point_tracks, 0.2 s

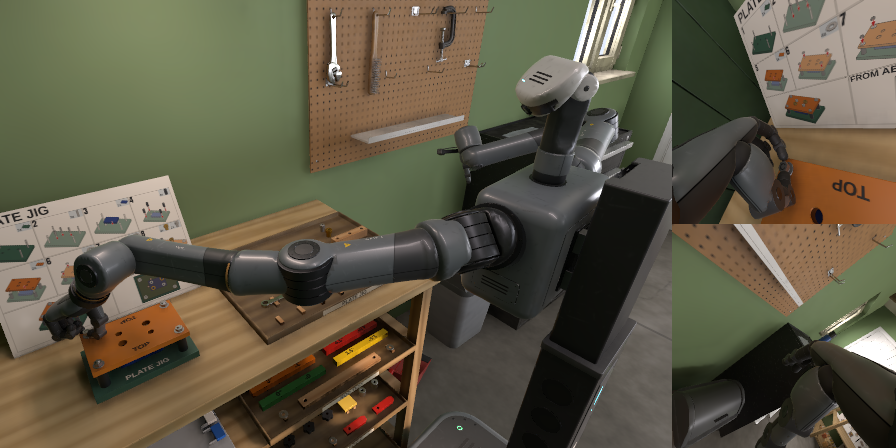R 477 -196 1486, 29 72 63, 28 -70 66, 96, tips 17 -13 122, 29 106 123, 6 107 125, -18 107 121. L -506 227 840, -1 87 49, 99 7 -10, 6, tips 17 -31 107, 25 -61 109, 6 -44 74, -13 -40 66. Base. Camera 687, 1 -87 -49
0: (465.4, 139.8, 1.410)
1: (467.4, 178.3, 1.447)
2: (469.4, 158.5, 1.524)
3: (0.017, -0.013, 0.122)
4: (0.029, 0.106, 0.123)
5: (0.006, 0.107, 0.125)
6: (-0.018, 0.107, 0.121)
10: (66.6, 288.3, 0.781)
11: (90.5, 335.9, 0.839)
12: (78.8, 334.7, 0.841)
13: (0.017, -0.031, 0.107)
14: (0.025, -0.061, 0.109)
15: (0.006, -0.044, 0.074)
16: (-0.013, -0.040, 0.066)
base: (0.000, 0.000, 0.000)

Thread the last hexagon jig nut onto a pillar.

0: (465.4, 139.7, 1.409)
1: (467.4, 178.2, 1.447)
2: (469.4, 158.4, 1.524)
4: (0.029, 0.106, 0.124)
10: (68.7, 285.0, 0.786)
11: (92.3, 332.5, 0.844)
12: (80.8, 331.3, 0.846)
13: (0.018, -0.032, 0.107)
15: (0.006, -0.044, 0.073)
